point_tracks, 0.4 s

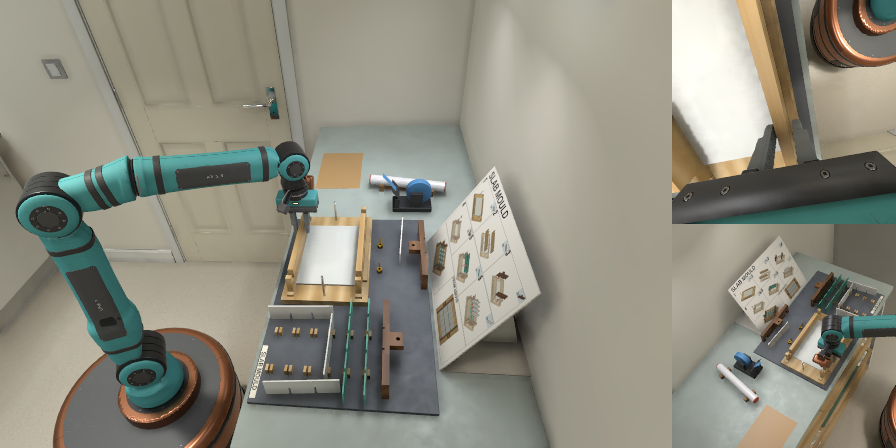R -100 11 1220, 7 77 63, -99 -1 12, 23. Camera 845, -7 -77 -63
0: (295.4, 193.1, 1.145)
1: (308.2, 226.7, 1.218)
2: (293.6, 226.6, 1.223)

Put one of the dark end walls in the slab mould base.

0: (299.9, 179.6, 1.110)
1: (318.2, 215.1, 1.181)
2: (292.4, 215.0, 1.190)
